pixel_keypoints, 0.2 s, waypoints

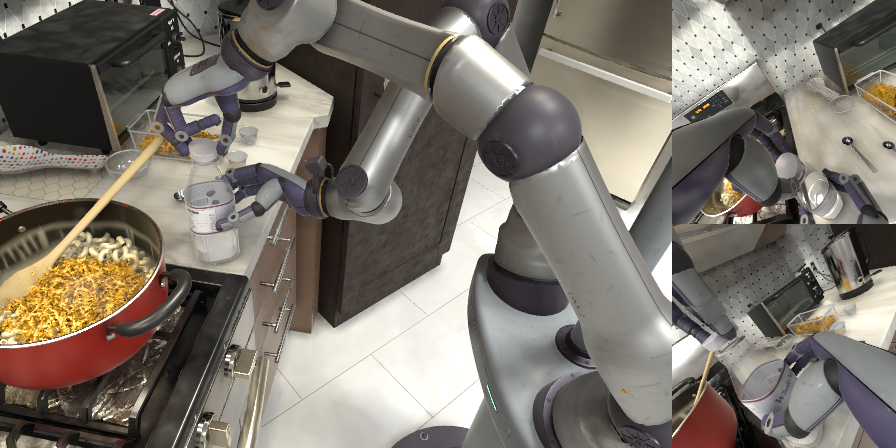R -185 -27 789, -90 44 -6, -35 -62 71, 61, tips 18 9 137, 26 88 138, 5 87 138, -15 85 134. L -191 -115 707, -12 72 68, 99 9 8, 34, tips 15 -26 137, 25 -76 138, 6 -76 138, -11 -28 70. Camera 579, 6 -77 -64

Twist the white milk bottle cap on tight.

R451425500388493507381456493t498510500i501495500m500495499r500499499 L361262499381381499354378501t501480495i500508498m500510497r500500501
